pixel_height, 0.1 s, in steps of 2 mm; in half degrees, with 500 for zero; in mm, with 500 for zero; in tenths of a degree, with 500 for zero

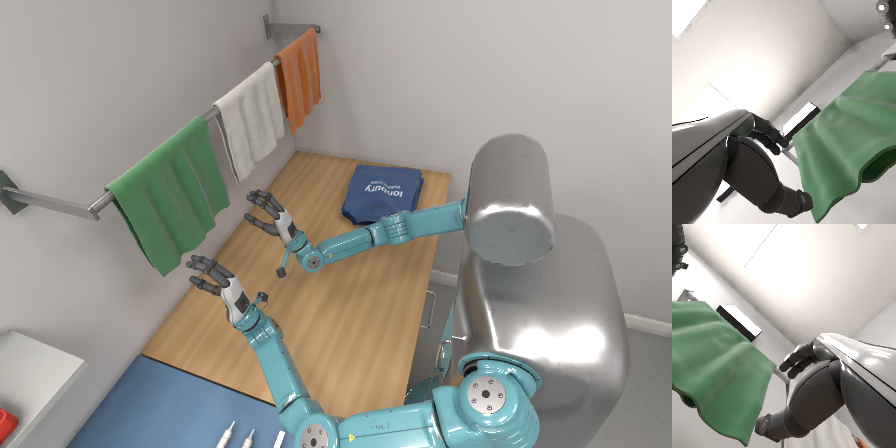R -256 584 678, -87 -39 30, 37 -92 -13, 65, tips 15 7 124, 21 87 125, 4 87 125. L -339 580 472, -87 -39 31, -37 92 13, 65, tips 15 -7 124, 21 -87 126, 4 -86 125. Base. Camera 1730, -4 69 72, 100 6 0

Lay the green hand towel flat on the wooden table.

R250206574500500500499t500500500i500500500m500500500 L194270575500500500501t500500500i500500500m500500500 B500500500
